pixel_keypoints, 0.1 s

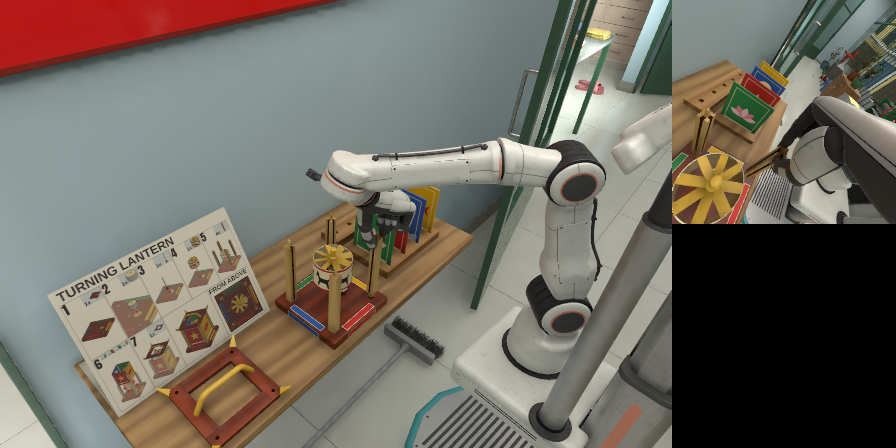R 102 35 1136, 2 77 64, 69 -47 55, 5, tips 22 46 176, 22 82 178, 10 64 89, -14 61 79, -31 60 72. Base. Camera 948, 3 -79 -61

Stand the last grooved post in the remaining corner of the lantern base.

R543466505539527507543521503t502515496i502486495m500500500r500500500l501499500 B500500500
